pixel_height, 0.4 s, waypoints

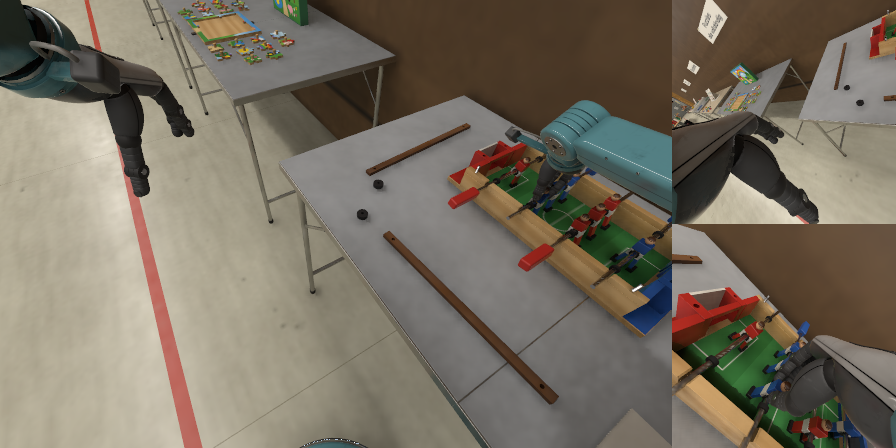R 450 466 469, 1 100 -2, 84 1 54, 12, tips 15 31 124, 20 59 125, 4 58 126. L -214 236 305, 0 100 -3, -8 -3 -100, 96, tips 15 12 123, 21 -106 124, 4 -106 125. Base. Camera 555, 0 77 63, 100 0 0

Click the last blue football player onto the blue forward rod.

R538197073501501500489t502523492i499487495m501491496 B500499500
